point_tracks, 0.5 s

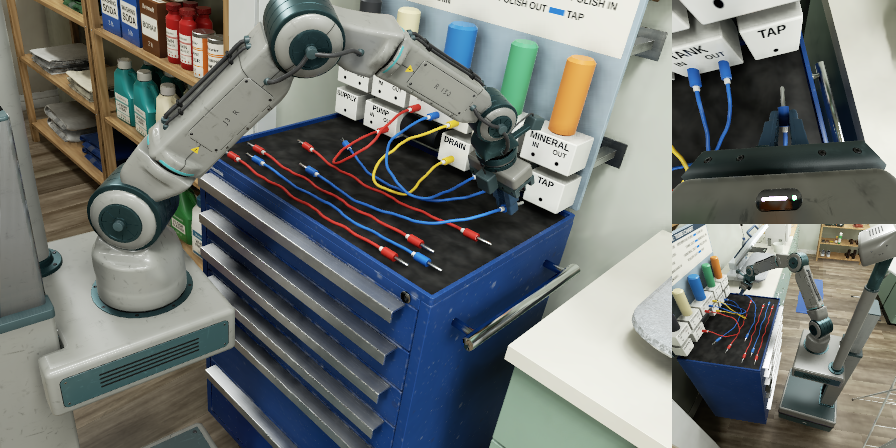R 322 -37 1148, 33 63 70, 57 47 -68, 14. Base. Camera 588, 8 -85 -51
0: (497.3, 158.4, 1.064)
1: (499.3, 199.4, 1.160)
2: (513.1, 207.5, 1.137)
base: (0.000, 0.000, 0.000)

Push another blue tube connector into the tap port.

0: (514.6, 161.9, 1.076)
1: (514.2, 202.1, 1.171)
2: (523.2, 206.5, 1.159)
